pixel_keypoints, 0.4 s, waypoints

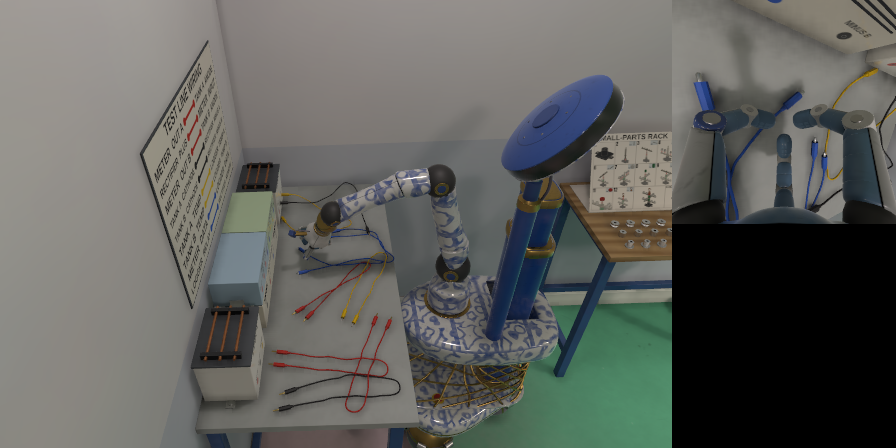R -95 83 1645, -34 45 83, 31 -78 55, 23, tips 0 -19 133, 17 10 133, -17 10 132. Base. Camera 1134, -3 -78 -63

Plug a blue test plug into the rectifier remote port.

R477518517465548515470530518t500501500i500500500m499500500 B500500500
